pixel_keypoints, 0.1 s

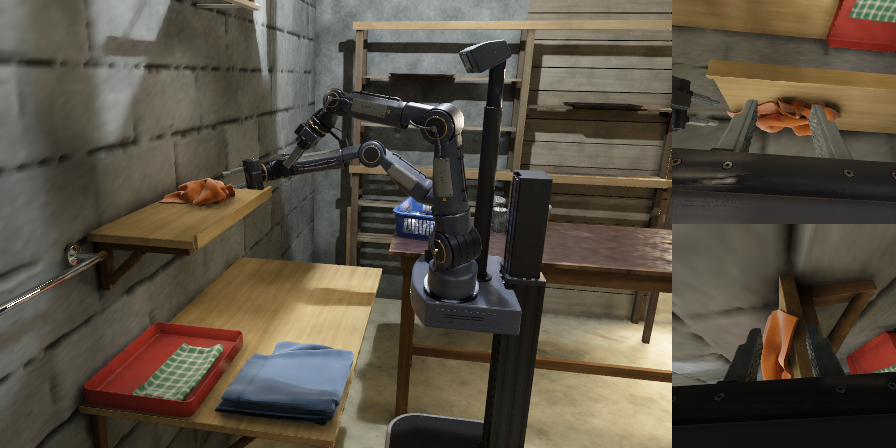R -371 -145 1803, -86 27 -44, 12 93 34, 42. L -134 -184 1567, -62 72 31, -18 26 -95, 50. Base. Camera 770, 2 -96 -27

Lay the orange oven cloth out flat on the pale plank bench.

R420425498 L479359500 B500500500
